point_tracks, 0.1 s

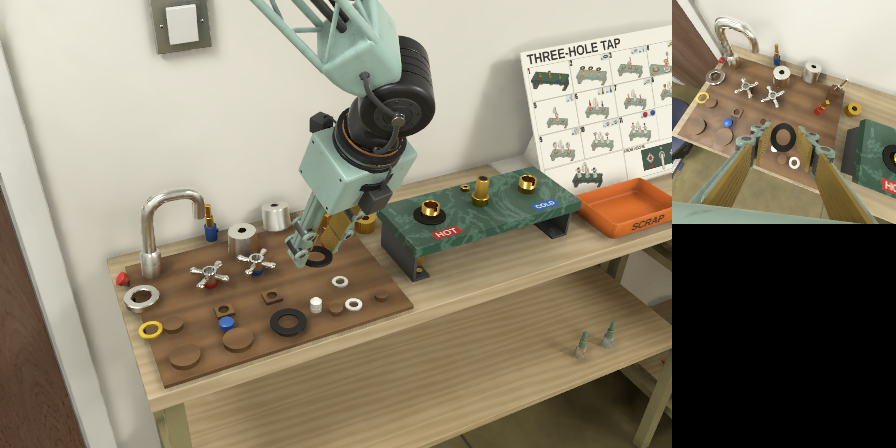R -30 31 1022, -28 55 79, 80 -33 51, 49. Camera 720, 1 -82 -57
0: (338.0, 198.0, 0.927)
1: (296.6, 251.3, 1.004)
2: (333.3, 235.9, 1.039)

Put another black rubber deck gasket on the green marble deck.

0: (366.6, 188.5, 0.935)
1: (326.7, 234.1, 1.025)
2: (363.8, 222.4, 1.050)
